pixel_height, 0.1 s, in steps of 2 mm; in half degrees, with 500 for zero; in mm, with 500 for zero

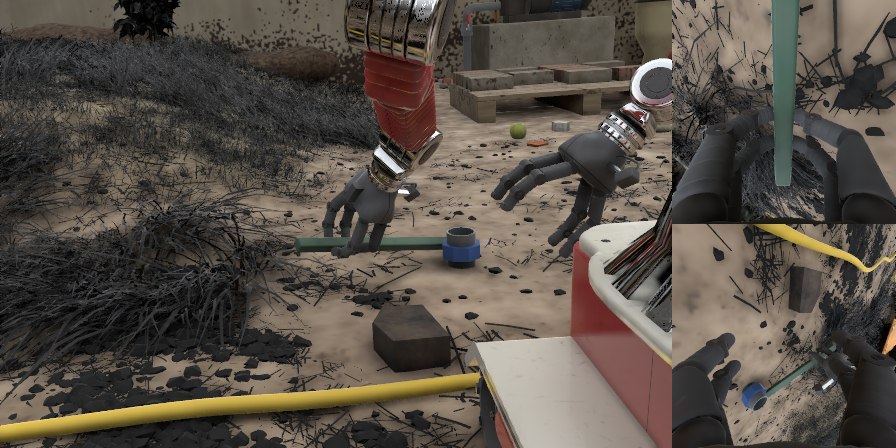R 266 283 876, -69 72 5, -71 -67 -21, 109, tips 18 -63 147, 18 62 147, -18 62 147, -18 -63 147. L -15 350 1034, -49 79 37, 34 56 -75, 15, tips 18 15 145, 18 -16 145, -18 -16 145, -18 15 145. Camera 448, -2 29 96, 100 7 0

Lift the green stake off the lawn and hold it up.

R536223080506494494501t500499500i500501500m500501500r500499500 L340242049500507500485t500471483i500539476m500538477r500461476
